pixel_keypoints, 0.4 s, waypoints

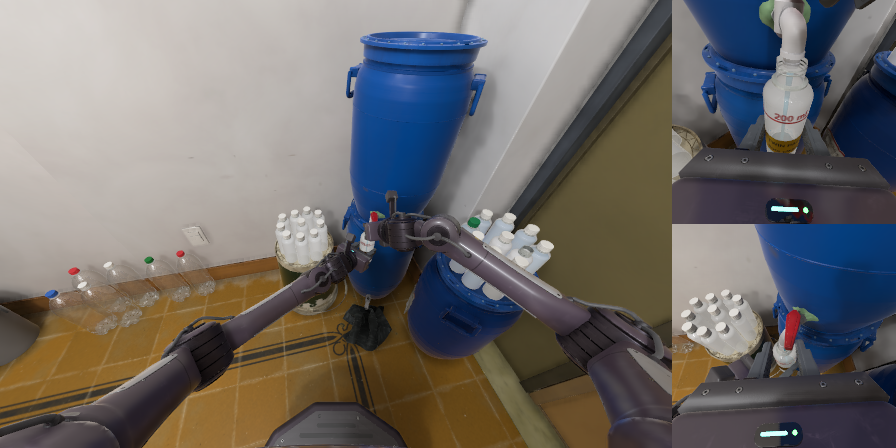R 120 8 705, -15 -6 99, 98 -14 14, 33. L 111 87 819, 57 -23 79, 79 43 -44, 49. Base. Camera 1149, 0 -72 -70

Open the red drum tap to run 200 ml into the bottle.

R550508501530504501543501500 L512551501535540504522528498 B500500500
